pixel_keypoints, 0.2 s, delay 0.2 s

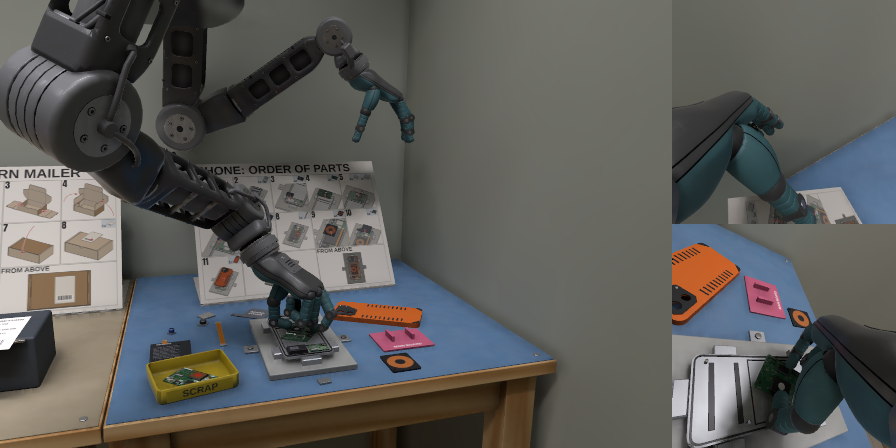R -58 177 851, -1 98 20, 95 7 -30, 18, tips 17 25 107, 18 70 108, 7 46 63, -10 42 56. L 98 -181 1092, -1 98 20, -95 5 -30, 96, tips 15 12 123, 21 -106 124, 4 -106 125, -13 -107 122. Base. Camera 368, 1 -98 -20

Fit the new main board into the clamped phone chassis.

R464561500458667497470669502t501505498i500495498m500499501r500500500 L548279500
